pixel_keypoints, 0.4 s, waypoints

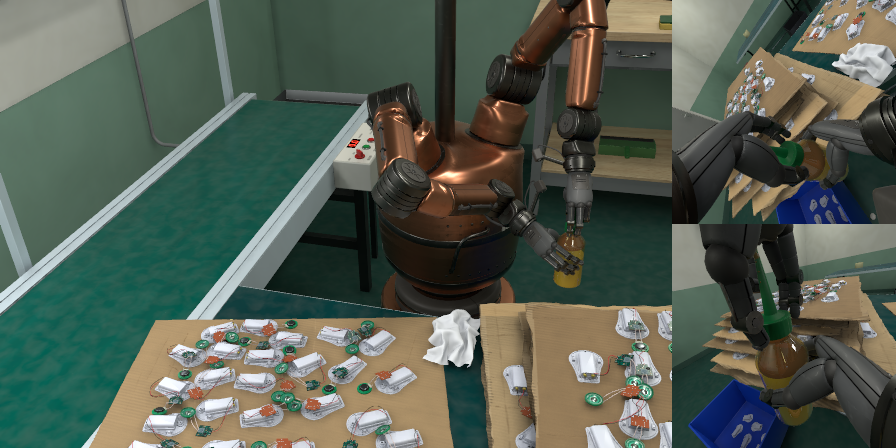R 529 68 1617, 89 43 18, -8 52 -85, 47, tips 12 13 105, 17 71 106, 3 74 105, -10 78 102. L 508 3 1577, 6 85 52, 12 -52 84, 44, tips 13 -11 105, 20 -67 105, 5 -68 106, -8 -34 55. Camera 1043, -7 -86 -51

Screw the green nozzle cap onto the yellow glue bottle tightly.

R690510500734534496737554504t502530492i500484499m500491499r500500500 L738427501727493495738508506t501490500i500508500m500508499r500500500
